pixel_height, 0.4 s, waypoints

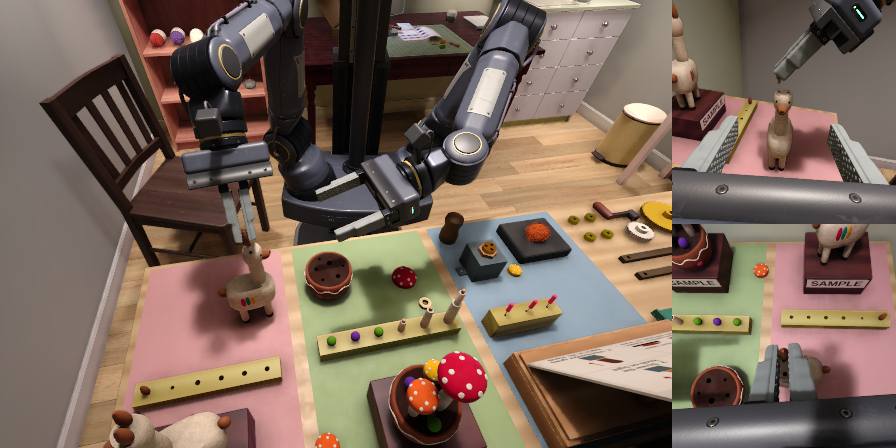R -125 363 325, 18 80 -58, -95 0 -31, 8. L 3 367 373, -91 24 -33, -34 0 94, 82. Base. Camera 591, 1 73 69, 100 -2 0

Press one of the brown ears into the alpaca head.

R246234222500500500492 L332212224500500500500 B500500500
